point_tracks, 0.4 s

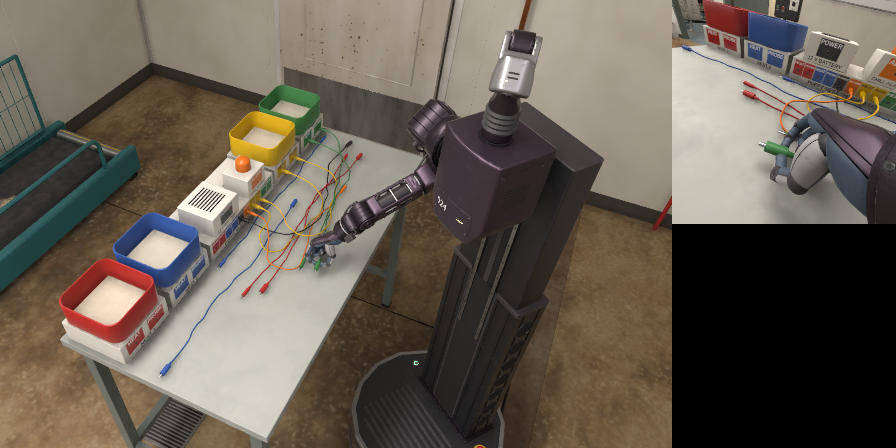R -52 119 1643, -18 93 31, -94 -25 22, 3, tips 14 27 90, 16 47 91, 5 38 52, -8 35 48, -18 34 43. Base. Camera 1262, 4 -71 -70
0: (323.9, 225.6, 1.606)
1: (320.2, 266.2, 1.640)
2: (312.8, 264.1, 1.645)
3: (0.014, 0.027, 0.090)
4: (0.016, 0.047, 0.091)
5: (0.005, 0.038, 0.052)
6: (-0.008, 0.035, 0.048)
7: (-0.018, 0.034, 0.043)
base: (0.000, 0.000, 0.000)

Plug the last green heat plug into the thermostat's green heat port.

0: (320.5, 201.2, 1.618)
1: (311.2, 240.8, 1.654)
2: (306.0, 237.7, 1.664)
3: (0.017, 0.044, 0.081)
4: (0.018, 0.032, 0.081)
6: (-0.008, 0.035, 0.047)
